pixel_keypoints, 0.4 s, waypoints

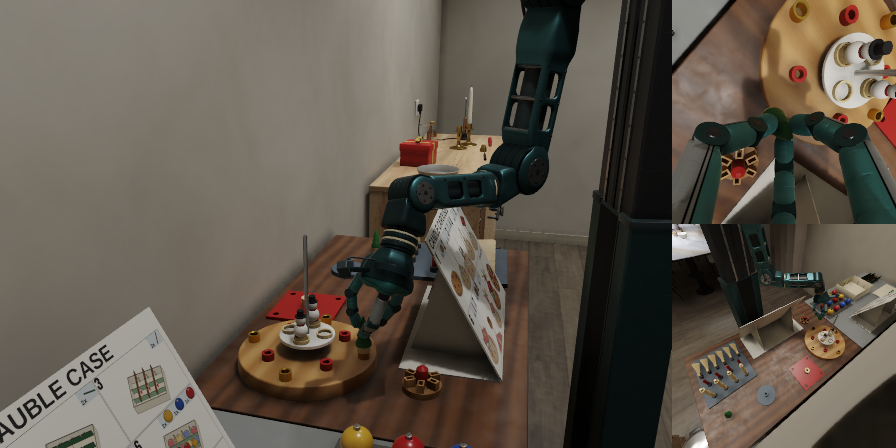R 51 177 1060, -32 84 44, 6 -44 89, 12, tips 0 -16 152, 12 7 152, -11 7 152. Base. Camera 612, -1 -96 -29

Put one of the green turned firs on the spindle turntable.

R512543551494624564498617551t500510496i488493494m512493493 B500500500
